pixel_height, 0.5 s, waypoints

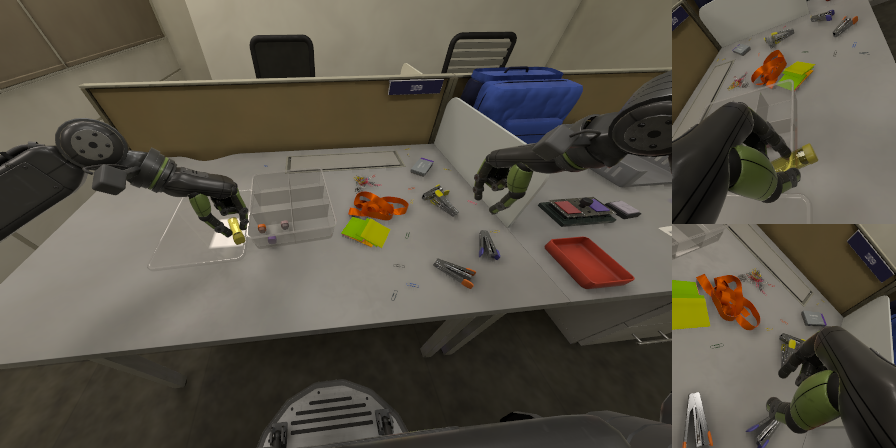R 291 279 332, 0 100 0, -27 0 96, 14, tips 15 27 124, 15 67 125, 6 44 74, -10 40 66, -21 39 60. L -205 328 308, 17 97 -15, -85 7 -52, 5, tips 16 -33 124, 15 -62 125, 7 -44 64, -10 -41 57, -21 -40 51. Base. Head -6 46. Camera 440, 0 72 70, 100 0 0

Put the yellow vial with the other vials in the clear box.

R486200161500500500499t500500500i500499500m500499500r500500499l500500500 L270207095503540495495t501488497i502512496m500499498r499499499l500500499 B500500500 E500500
